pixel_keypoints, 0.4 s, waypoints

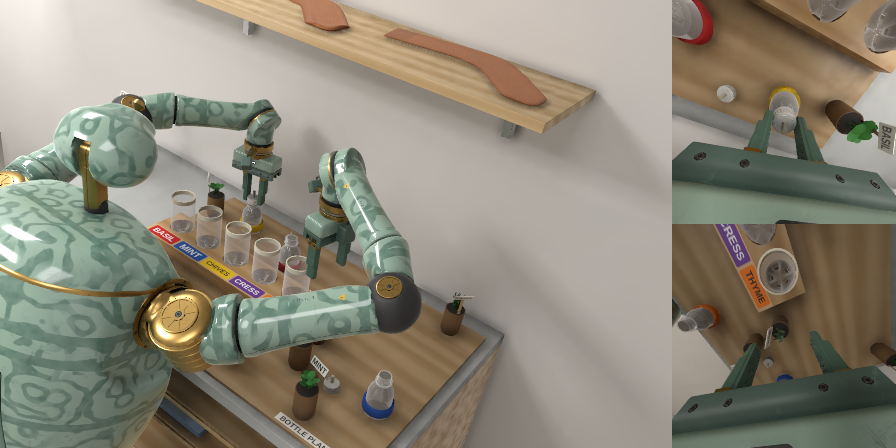R -18 81 1292, -15 84 52, 72 -27 64, 69. L -202 -66 1625, -15 84 52, -89 -34 30, 30. Base. Camera 929, 15 -84 -52

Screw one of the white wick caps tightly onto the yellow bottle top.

R499465485454532496487515499 L406369471405442461420443460 B500500500
